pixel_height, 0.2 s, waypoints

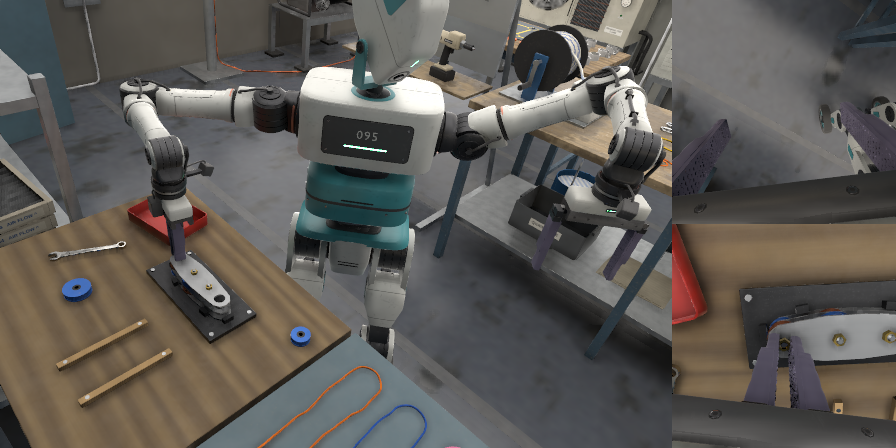R -287 770 850, 0 100 0, 54 0 -84, 12. L 517 604 704, 0 100 0, -99 0 11, 128. Base. Camera 845, 6 61 79, 100 -9 0

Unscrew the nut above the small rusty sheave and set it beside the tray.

R177251075500445500488 L572266242 B500500500
